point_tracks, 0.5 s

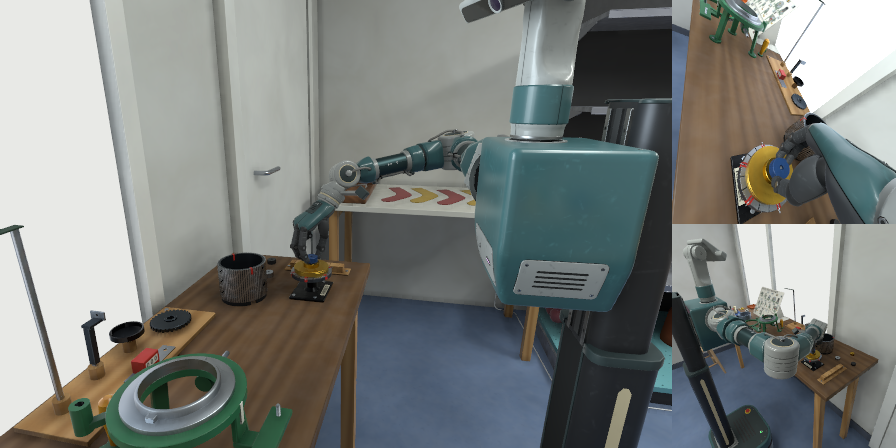R -61 80 998, -3 96 27, -82 13 -56, 21, tips 14 29 124, 23 66 125, 6 65 125, -10 43 56, -22 42 51. Base. Camera 469, 0 -96 -29
0: (311.3, 208.4, 0.966)
1: (317.6, 253.1, 1.010)
2: (303.6, 256.0, 0.987)
3: (0.014, 0.029, 0.124)
4: (0.023, 0.066, 0.125)
5: (0.006, 0.065, 0.125)
6: (-0.010, 0.043, 0.056)
7: (-0.022, 0.042, 0.051)
base: (0.000, 0.000, 0.000)

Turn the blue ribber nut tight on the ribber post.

0: (311.7, 207.9, 0.965)
1: (318.1, 252.7, 1.009)
2: (303.1, 255.6, 0.985)
3: (0.014, 0.028, 0.124)
4: (0.024, 0.068, 0.125)
5: (0.006, 0.066, 0.125)
6: (-0.011, 0.043, 0.056)
